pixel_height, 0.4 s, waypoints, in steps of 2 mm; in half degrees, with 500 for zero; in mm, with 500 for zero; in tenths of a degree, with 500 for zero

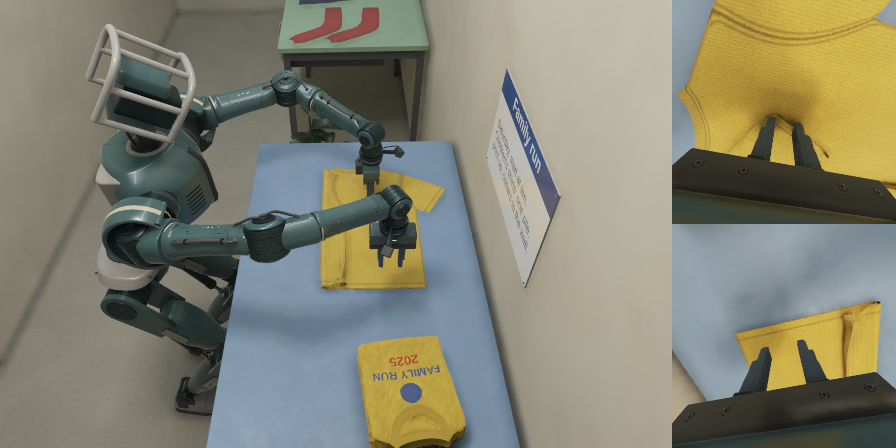R 109 1032 854, 0 100 0, -100 0 1, 37. L 74 1103 1196, 0 100 0, -1 0 -100, 24. Base. Camera 1906, -2 72 69, 100 3 0

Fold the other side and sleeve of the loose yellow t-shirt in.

R393261436500500500500 L379184411500500495503 B500500500
